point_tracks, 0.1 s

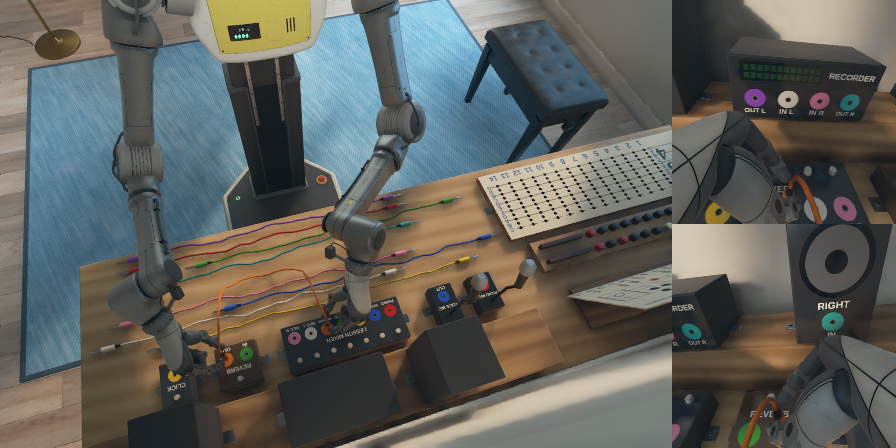R -265 297 929, 61 28 74, 8 91 -41, 9, tips 16 33 134, 17 68 135, 7 48 73, -11 44 67. L -15 231 973, -60 58 55, -48 -81 33, 7, tips 16 -33 134, 17 -68 135, 7 -46 77, -11 -43 70. Base. Camera 1074, 4 -47 -88
0: (170.0, 351.5, 0.840)
1: (218.3, 347.6, 0.935)
2: (217.8, 360.8, 0.923)
3: (0.016, 0.033, 0.134)
4: (0.017, 0.068, 0.135)
5: (0.007, 0.048, 0.073)
6: (-0.011, 0.044, 0.067)
10: (360.6, 296.2, 0.907)
11: (325.9, 315.2, 0.978)
12: (331.4, 325.5, 0.969)
13: (0.016, -0.033, 0.134)
14: (0.017, -0.068, 0.135)
15: (0.007, -0.046, 0.077)
16: (-0.011, -0.043, 0.070)
base: (0.000, 0.000, 0.000)

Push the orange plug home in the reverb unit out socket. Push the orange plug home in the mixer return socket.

0: (169.9, 351.4, 0.839)
1: (218.2, 347.5, 0.934)
2: (217.8, 360.5, 0.923)
3: (0.016, 0.034, 0.134)
4: (0.016, 0.068, 0.135)
5: (0.007, 0.048, 0.077)
6: (-0.011, 0.043, 0.070)
10: (360.9, 296.5, 0.905)
11: (326.0, 315.5, 0.976)
12: (331.5, 325.7, 0.967)
13: (0.016, -0.034, 0.134)
14: (0.017, -0.067, 0.135)
15: (0.007, -0.046, 0.079)
